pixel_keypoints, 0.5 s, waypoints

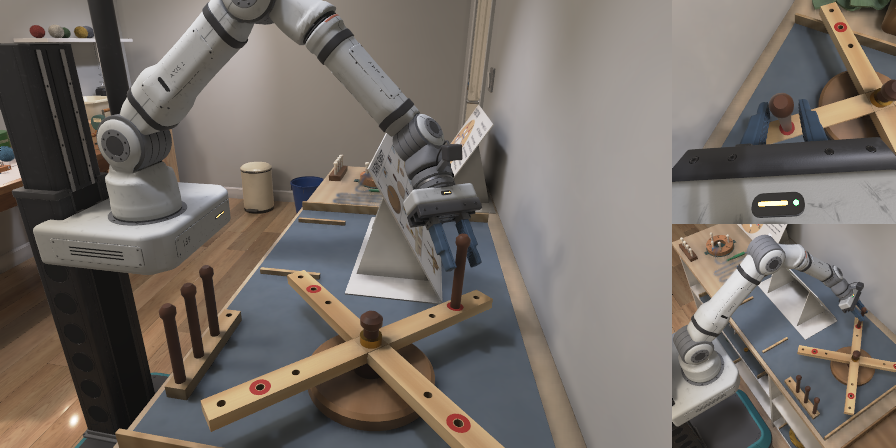R 195 57 668, 23 91 -35, -95 13 -29, 34. Base. Camera 480, -1 -92 -39

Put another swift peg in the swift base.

R583398535616492530585496537 B500500500
